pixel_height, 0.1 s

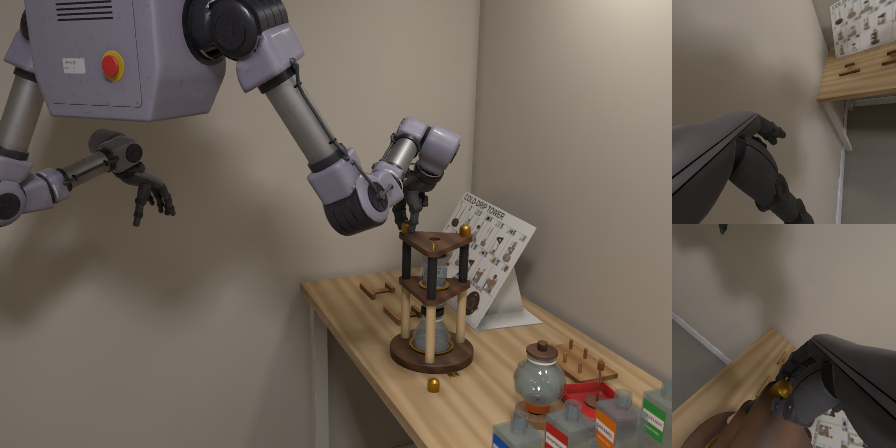R 161 404 1408, 0 100 -1, -41 1 91, 18, tips 14 31 124, 22 64 125, 5 64 125, -11 40 61, -27 38 55. L -470 416 1558, 1 100 0, -47 0 -88, 96, tips 15 12 123, 26 -105 124, 5 -106 125, -16 -106 122, -40 -102 103. Base. Camera 706, 0 27 96, 100 1 0

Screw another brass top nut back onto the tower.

R406224302501557500485t503515495i499492497m500494497r500500497l500501498 L153215291500500500500 B500500500
